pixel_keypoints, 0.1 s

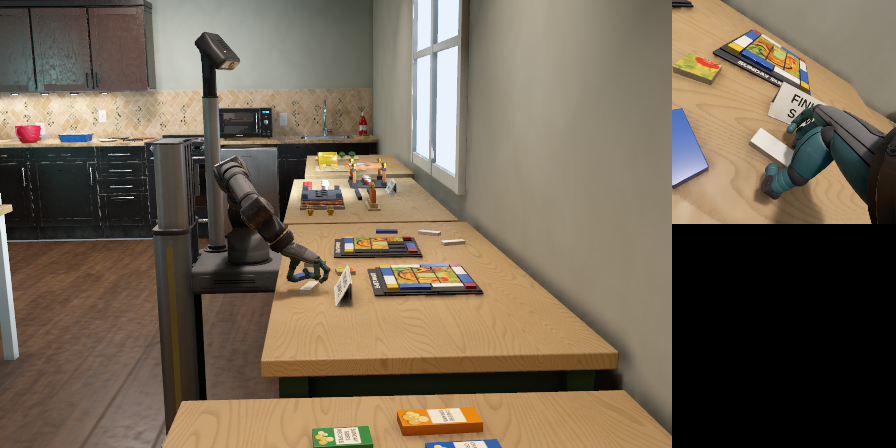R -65 144 1678, 8 91 41, 96 4 -28, 34, tips 13 7 92, 13 71 93, 5 36 62. Base. Camera 476, -1 -98 -19

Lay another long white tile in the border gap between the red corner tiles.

R468522501464587500482589501t500504498i500494498m500500500 B500500500
